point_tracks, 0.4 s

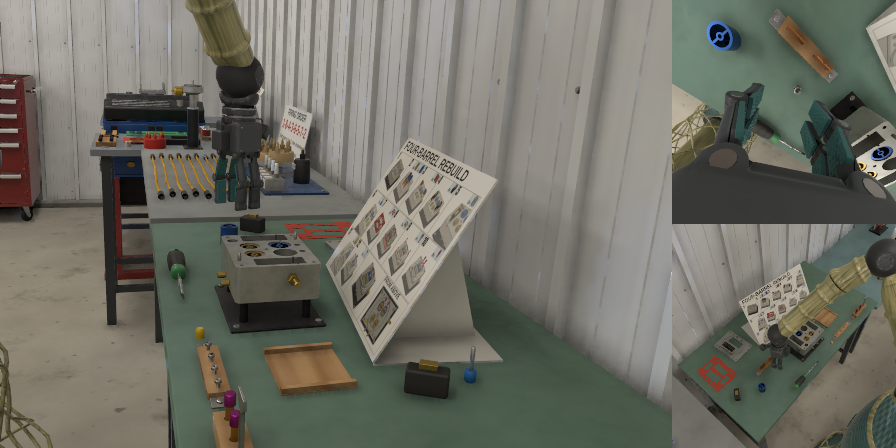R -191 -51 1241, -6 97 24, 65 22 -73, 60. Base. Camera 413, 6 -97 -26
0: (237.6, 134.3, 1.213)
1: (225.2, 192.9, 1.270)
2: (247.7, 200.6, 1.212)
base: (0.000, 0.000, 0.000)

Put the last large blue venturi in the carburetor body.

0: (231.4, 144.4, 1.319)
1: (220.2, 197.8, 1.377)
2: (240.6, 205.4, 1.319)
